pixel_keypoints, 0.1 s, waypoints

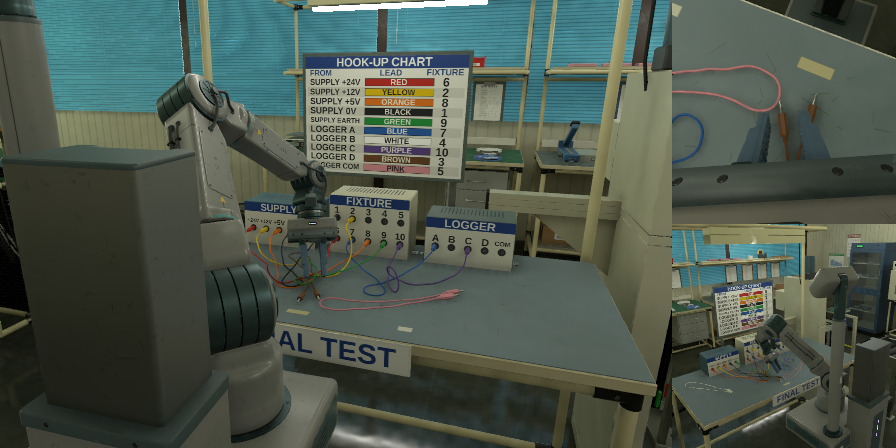R -47 108 1091, 8 97 -23, -99 5 -16, 28. Base. Camera 466, 0 -96 -28

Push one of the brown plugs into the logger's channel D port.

R473502500482580494461579503 B500500500
